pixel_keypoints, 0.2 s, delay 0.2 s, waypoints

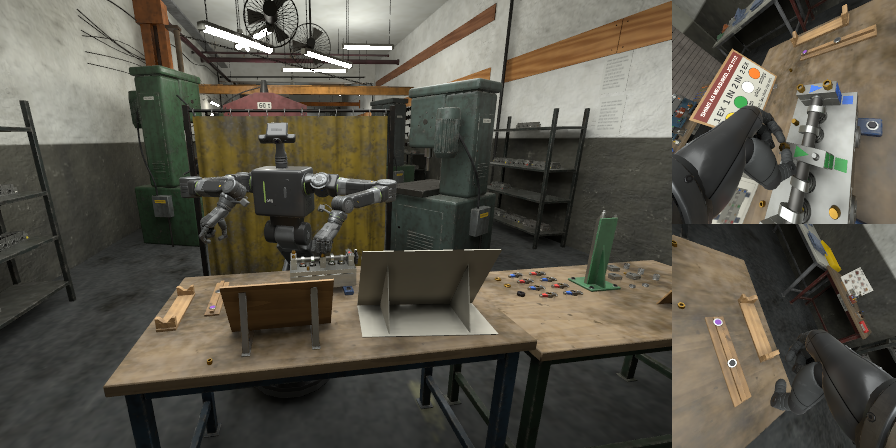R -476 73 1251, -7 94 33, -67 20 -71, 18, tips 17 24 107, 17 70 108, 6 43 74, -10 40 66, -22 39 60. L -53 129 1264, 0 97 26, 66 -20 72, 5, tips 19 -32 106, 18 -59 108, 6 -45 69, -10 -42 62, -21 -40 56. Base. Camera 590, -1 -97 -26

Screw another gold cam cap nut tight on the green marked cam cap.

R377483500384524503373529496t500500500i500500500m500500498r500499499l500499499 L485504500487547496485547503t498491497i502510497m500500500r500500500l501500499 B500500500
